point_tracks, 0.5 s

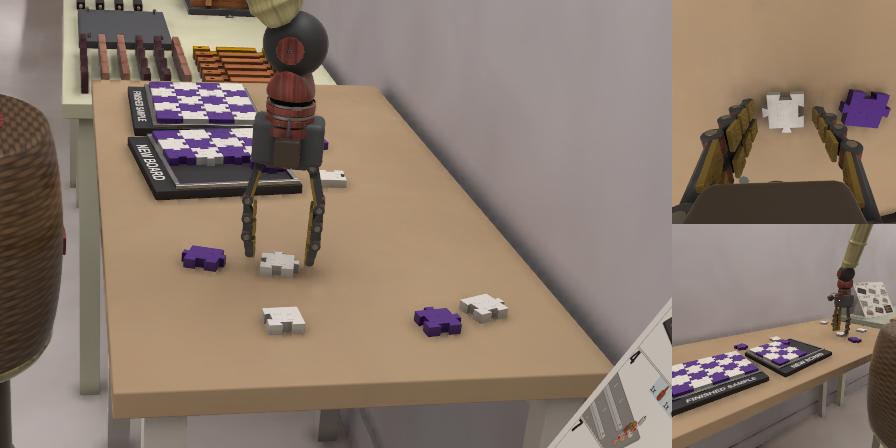R -75 28 1515, -9 92 39, -100 -8 -3, 67. Base. Camera 659, 9 -92 -39
0: (285.9, 160.2, 1.468)
1: (311.8, 246.1, 1.516)
2: (247.4, 240.7, 1.514)
base: (0.000, 0.000, 0.000)

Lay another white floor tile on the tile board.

0: (286.0, 166.2, 1.471)
1: (304.5, 251.2, 1.519)
2: (254.9, 247.1, 1.517)
